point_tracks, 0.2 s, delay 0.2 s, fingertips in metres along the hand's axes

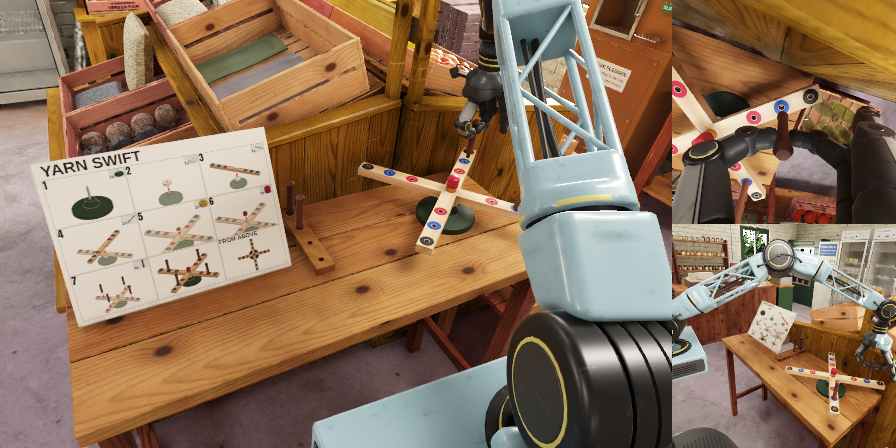R 359 -235 1204, -2 77 64, 74 -42 52, 10, tips 0 -19 157, 30 102 174, 0 14 159, -30 95 176. Base. Camera 705, 6 -78 -62
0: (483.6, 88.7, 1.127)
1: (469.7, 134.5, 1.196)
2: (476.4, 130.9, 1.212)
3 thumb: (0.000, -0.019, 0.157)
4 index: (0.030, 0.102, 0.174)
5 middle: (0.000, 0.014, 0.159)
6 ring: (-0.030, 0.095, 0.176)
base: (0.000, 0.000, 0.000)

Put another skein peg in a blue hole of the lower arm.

0: (481.3, 92.0, 1.140)
1: (468.2, 136.8, 1.209)
2: (472.6, 134.6, 1.220)
3 thumb: (0.000, -0.009, 0.152)
4 index: (0.030, 0.109, 0.169)
5 middle: (0.000, -0.003, 0.150)
